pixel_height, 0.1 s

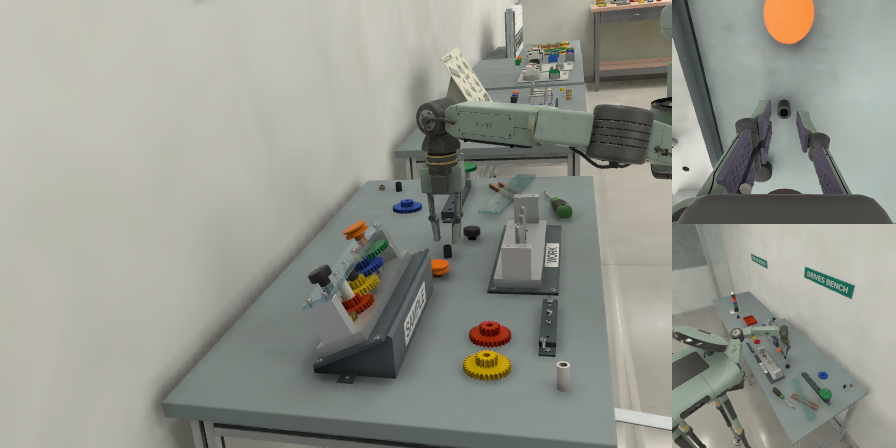R 177 511 1383, 0 100 0, -95 0 31, 28. Base. Camera 568, -4 32 95, 99 11 0

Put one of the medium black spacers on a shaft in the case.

R446235049500500500500 B500500500
